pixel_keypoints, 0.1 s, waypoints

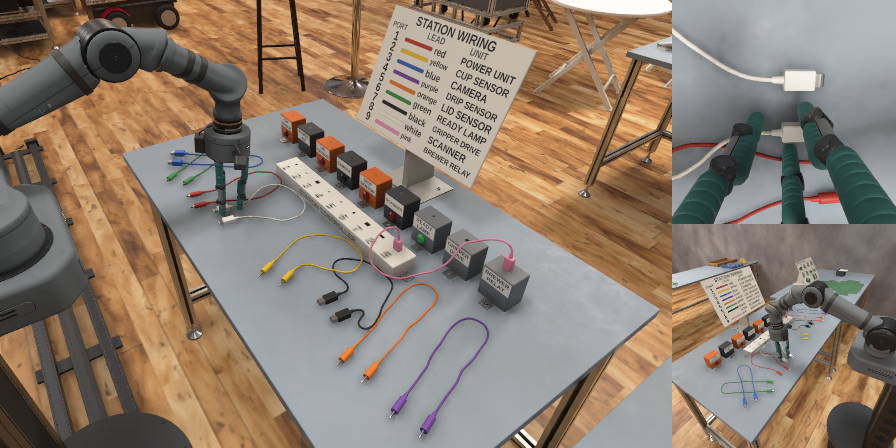R -262 -48 1148, -12 82 56, -34 50 -80, 39. Base. Camera 694, 0 -78 -62

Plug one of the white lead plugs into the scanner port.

R392405502394467488390473515 B500500500
